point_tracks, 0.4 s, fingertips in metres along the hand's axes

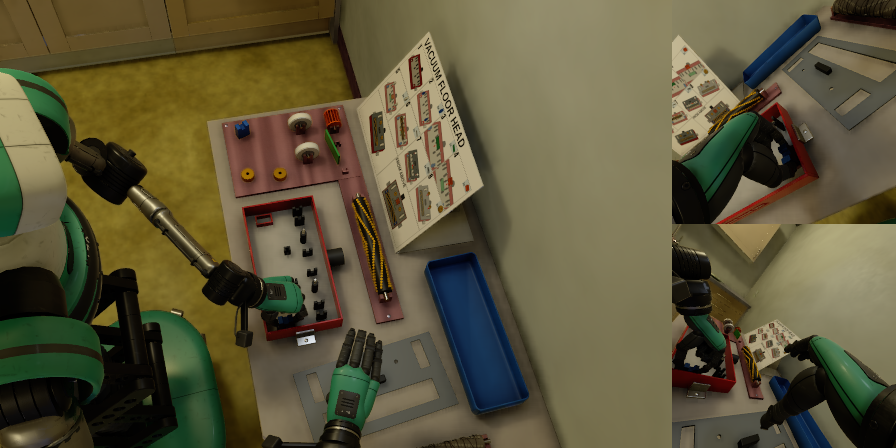R 21 247 1255, 11 -19 98, 20 -96 -21, 96, tips 15 -12 123, 21 106 124, 4 106 125, -13 107 122, -28 104 102. L -100 193 1449, -4 48 87, -98 17 -14, 14, tips 15 -26 124, 15 -66 125, 6 -45 63, -10 -43 56, -22 -41 51. Base. Camera 2171, 5 -47 -88
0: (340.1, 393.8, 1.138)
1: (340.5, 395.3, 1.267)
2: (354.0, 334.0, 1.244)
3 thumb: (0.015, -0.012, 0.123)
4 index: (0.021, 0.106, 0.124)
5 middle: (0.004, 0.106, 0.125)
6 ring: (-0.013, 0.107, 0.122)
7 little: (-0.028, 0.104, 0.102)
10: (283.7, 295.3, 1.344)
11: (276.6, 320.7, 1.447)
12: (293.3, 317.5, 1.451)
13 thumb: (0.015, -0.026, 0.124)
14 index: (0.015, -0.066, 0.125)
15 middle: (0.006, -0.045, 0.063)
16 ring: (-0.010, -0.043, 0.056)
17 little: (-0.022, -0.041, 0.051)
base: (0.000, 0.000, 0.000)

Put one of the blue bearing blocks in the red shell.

10: (283.7, 295.7, 1.345)
11: (275.5, 321.3, 1.447)
12: (294.6, 317.6, 1.453)
13 thumb: (0.014, -0.024, 0.125)
14 index: (0.015, -0.069, 0.125)
15 middle: (0.006, -0.044, 0.063)
16 ring: (-0.010, -0.044, 0.055)
17 little: (-0.021, -0.041, 0.051)
